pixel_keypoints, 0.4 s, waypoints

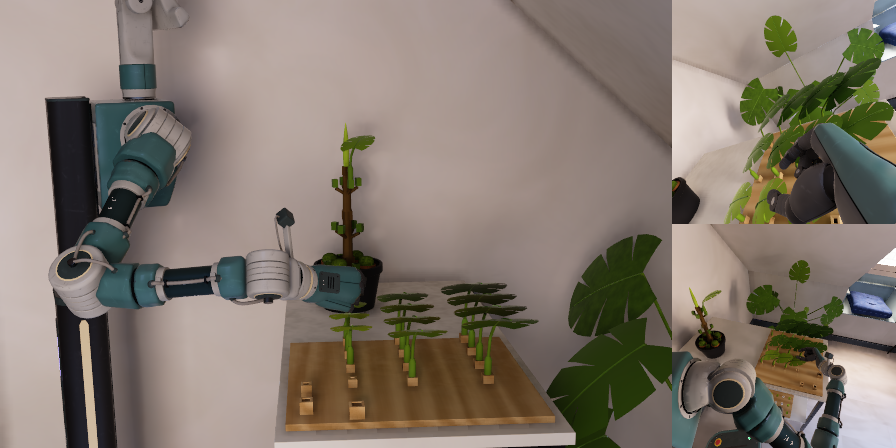R 14 113 1531, 9 23 97, 99 1 -10, 15, tips 15 25 124, 15 69 126, 6 43 74, -10 40 66, -21 39 59. Base. Camera 594, -2 -98 -19

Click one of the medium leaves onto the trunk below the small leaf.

R505652457505662461528663458t500500500i500499500m500500500l500500500 B500500500
